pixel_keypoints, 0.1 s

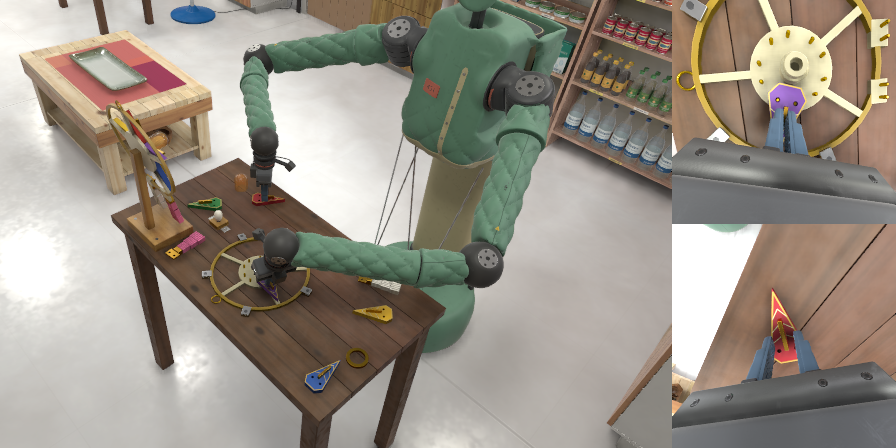R -234 -98 1783, -8 74 66, 4 67 -74, 28. L -183 154 1489, -24 48 84, 89 -25 39, 4. Base. Camera 1159, 8 -74 -66

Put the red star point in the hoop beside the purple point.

R428411500429452494428458506 L439555502436582501430584503 B500500500
